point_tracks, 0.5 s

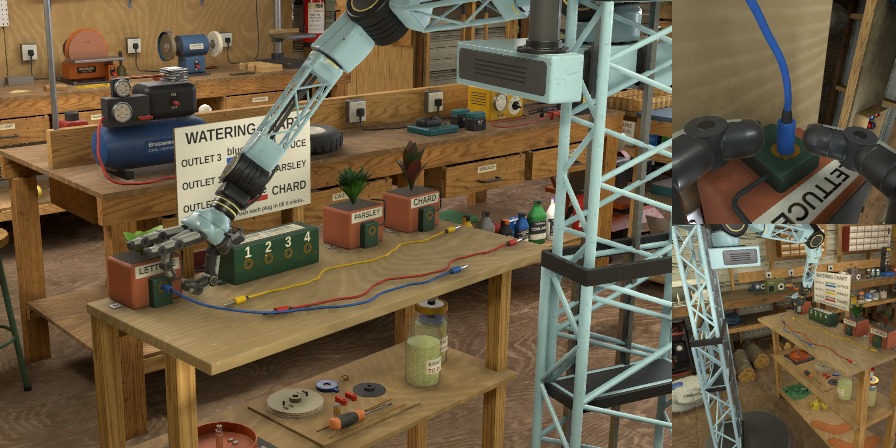R -335 124 2086, -50 83 -27, -54 -54 -65, 25, tips 0 -25 158, 30 122 159, 0 23 160, -30 125 157. Base. Camera 735, 0 -96 -27
0: (206.1, 234.8, 2.119)
1: (182.6, 287.4, 2.101)
2: (168.9, 276.7, 2.071)
3: (0.000, -0.025, 0.158)
4: (0.030, 0.122, 0.159)
5: (0.000, 0.023, 0.160)
6: (-0.030, 0.125, 0.157)
base: (0.000, 0.000, 0.000)

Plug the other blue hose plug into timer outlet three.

0: (254.9, 216.4, 2.126)
1: (232.8, 268.8, 2.127)
2: (217.0, 259.0, 2.104)
4: (0.030, 0.126, 0.155)
